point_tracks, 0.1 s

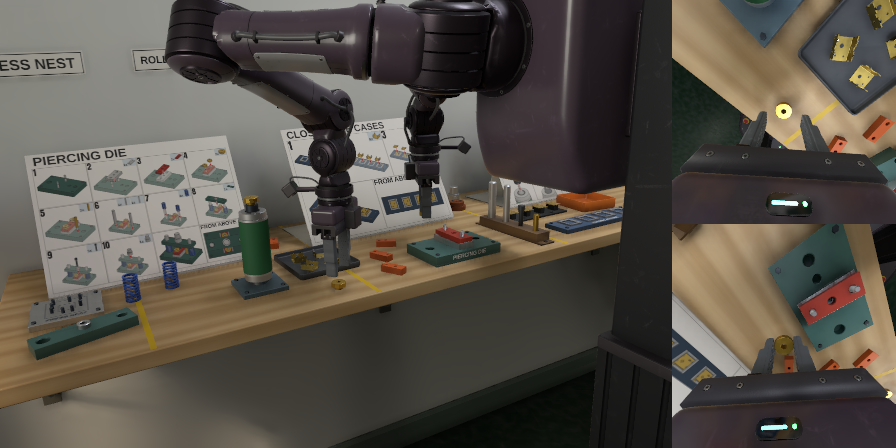R 205 -30 1225, 5 96 28, -1 28 -96, 27. L 5 76 1003, 6 96 28, 40 -28 87, 48. Base. Camera 399, -5 -96 -28
0: (423.9, 158.1, 1.192)
1: (422.8, 207.4, 1.247)
2: (425.8, 212.6, 1.202)
10: (334.0, 201.8, 0.969)
11: (344.5, 257.6, 1.032)
12: (330.1, 270.1, 0.973)
base: (0.000, 0.000, 0.000)

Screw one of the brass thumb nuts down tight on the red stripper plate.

0: (429.9, 154.2, 1.175)
1: (428.0, 205.9, 1.217)
2: (432.2, 207.9, 1.199)
10: (334.0, 201.9, 0.969)
11: (344.6, 257.7, 1.033)
12: (330.1, 270.2, 0.973)
